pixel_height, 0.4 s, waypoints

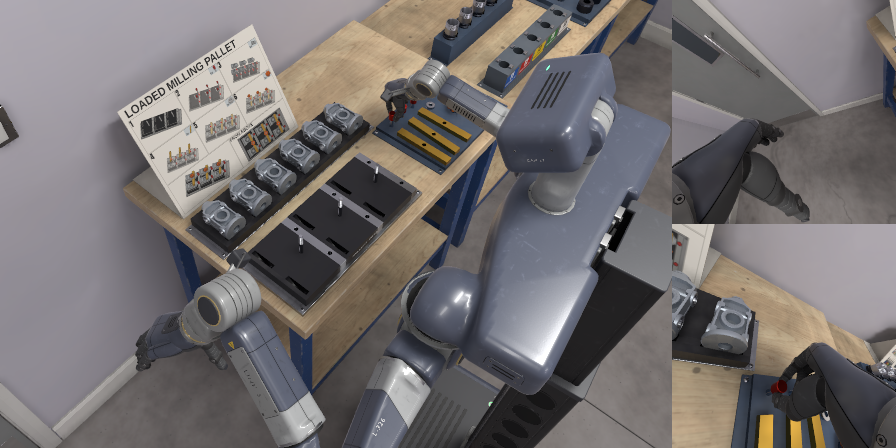R 193 1170 1221, 0 100 0, -43 0 90, 5, tips 15 33 124, 15 61 125, 6 44 67, -10 40 59, -21 40 54. L -211 943 414, 7 99 -13, 97 -10 -24, 96, tips 15 12 123, 21 -106 124, 4 -106 125, -13 -107 122, -28 -104 102. Base. Camera 1215, 3 81 59, 100 -3 0

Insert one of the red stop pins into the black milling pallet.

R397119084500486500495t501514496i502487495m500501496r500501498l500501498 L186356272 B500500500
